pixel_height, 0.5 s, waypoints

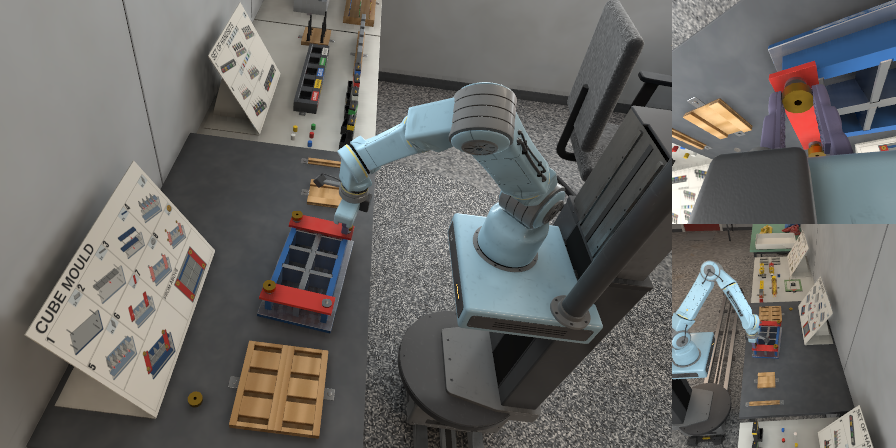R 113 833 827, 0 100 0, -31 0 -95, 25. Base. Camera 928, 7 71 70, 100 -10 0

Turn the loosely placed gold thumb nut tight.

R348220095500500501512 B500500500
